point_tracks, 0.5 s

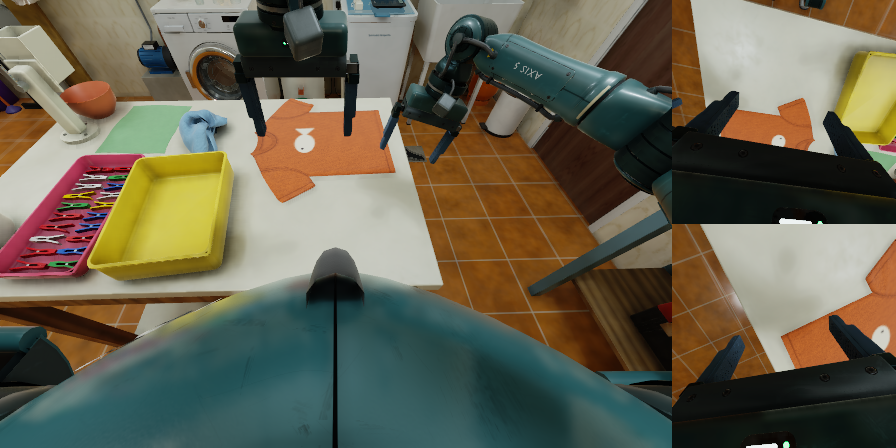R 163 -164 556, -26 63 73, -96 -22 -15, 110. L -44 -138 349, 0 57 82, -100 0 0, 110. Base. Head 0 55. Camera 1355, 0 -57 -82
0: (439.0, 94.8, 0.468)
1: (434.9, 156.7, 0.566)
2: (381.0, 141.1, 0.546)
10: (290.6, 16.6, 0.251)
11: (256.3, 124.2, 0.349)
12: (349.8, 124.1, 0.349)
base: (0.000, 0.000, 0.000)
head: (-0.002, 0.960)

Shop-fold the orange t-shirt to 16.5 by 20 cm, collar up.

0: (415.2, 73.0, 0.452)
1: (428.0, 132.6, 0.552)
2: (369.3, 130.8, 0.547)
10: (290.6, 16.7, 0.251)
11: (256.4, 124.4, 0.349)
12: (349.9, 124.1, 0.349)
head: (-0.003, 0.959)
